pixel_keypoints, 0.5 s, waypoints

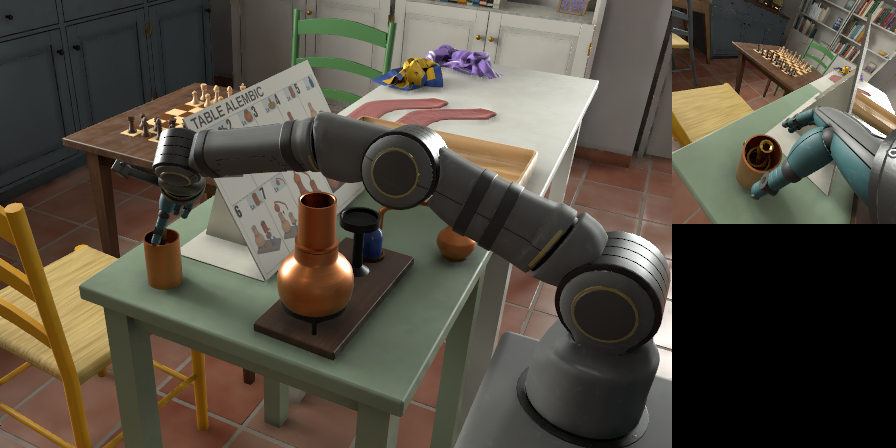R -268 1 1083, -38 78 51, 20 -47 86, 81, tips 12 -10 103, 20 87 105, 6 89 105. Base. Camera 645, 4 -88 -48

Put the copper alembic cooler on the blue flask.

R346443521319544536334517503t500518501i500483500m500484500 B500500500
